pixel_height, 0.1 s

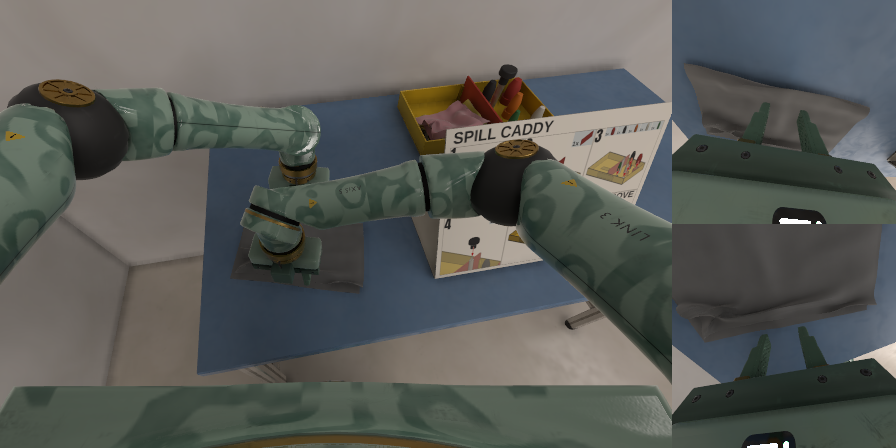R -81 549 231, 1 100 -1, 99 -1 -11, 40. L -71 548 370, -2 99 -17, 100 1 -5, 39. Base. Head 0 57. Camera 596, 0 84 54, 100 0 0

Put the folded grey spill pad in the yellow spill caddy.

R293276046500500500500 L302217047500500500500
